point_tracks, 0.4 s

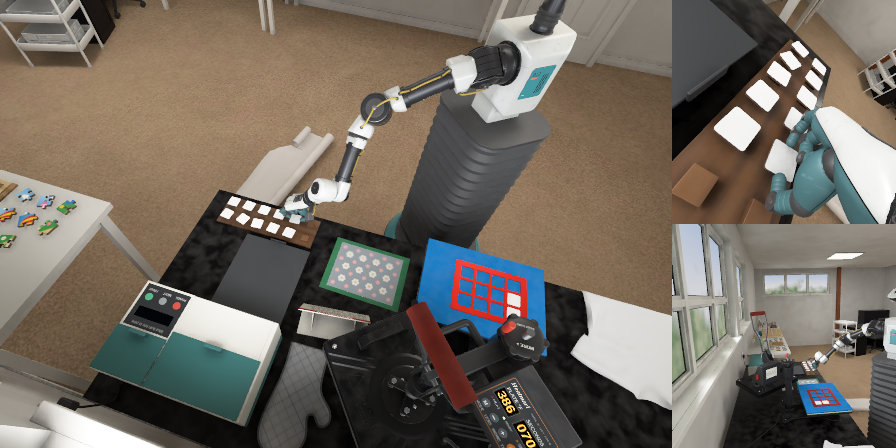R -155 -18 1346, -4 56 83, -97 -23 11, 22, tips 17 21 107, 17 71 107, 6 44 67, -10 40 60, -21 40 54. Base. Camera 1124, 4 -56 -83
0: (292.8, 199.2, 1.247)
1: (299.9, 219.7, 1.344)
2: (289.6, 217.2, 1.349)
3: (0.017, 0.021, 0.107)
4: (0.017, 0.071, 0.107)
5: (0.006, 0.044, 0.067)
6: (-0.010, 0.040, 0.060)
7: (-0.021, 0.040, 0.054)
base: (0.000, 0.000, 0.000)

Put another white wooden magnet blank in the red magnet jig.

0: (294.2, 199.7, 1.233)
1: (299.5, 219.3, 1.332)
2: (292.8, 217.9, 1.335)
3: (0.017, 0.025, 0.105)
4: (0.017, 0.068, 0.106)
5: (0.006, 0.044, 0.065)
6: (-0.010, 0.040, 0.058)
7: (-0.021, 0.041, 0.053)
